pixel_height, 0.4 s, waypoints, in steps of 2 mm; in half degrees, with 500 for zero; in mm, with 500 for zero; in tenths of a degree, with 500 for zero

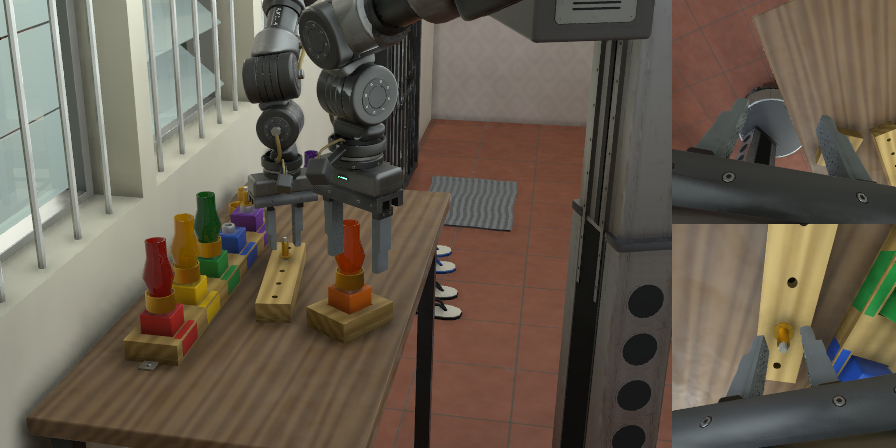R -93 640 1539, 1 100 0, -95 1 -32, 32. L 24 480 1109, 0 100 0, -70 0 71, 67. Base. Camera 1511, 0 37 93, 100 1 0

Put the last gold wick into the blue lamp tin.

R284246428500501501475 L357252515 B500500501
